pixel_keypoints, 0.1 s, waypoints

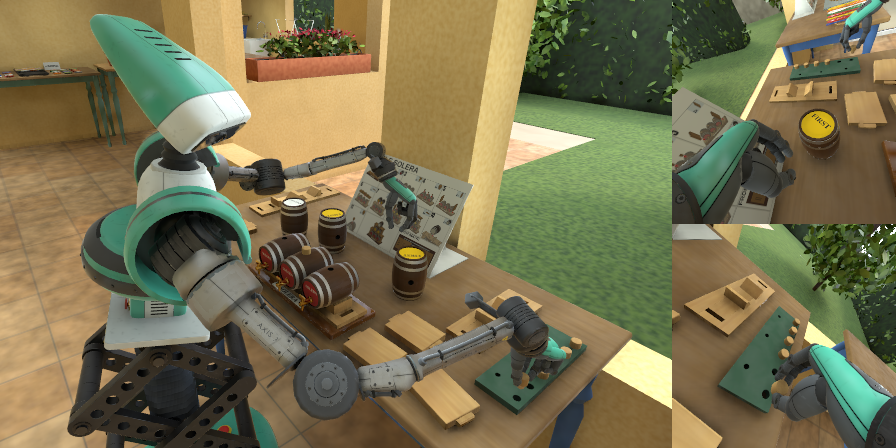R 366 298 852, -2 90 44, 78 -26 57, 16, tips 15 31 124, 24 62 126, 6 63 125, -10 42 56, -22 42 51. L 175 5 1241, -18 96 23, -95 -23 22, 16, tips 15 -31 124, 24 -62 125, 6 -62 125, -10 -40 66, -21 -39 60. Base. Camera 712, 2 -90 -44

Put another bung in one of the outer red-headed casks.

R698651499681727504687719494t501512496i499495498m500495498r500500500l500500500 L569440500555500499564503501t500500500i499500500m500500500r500500500l500500500 B500500500
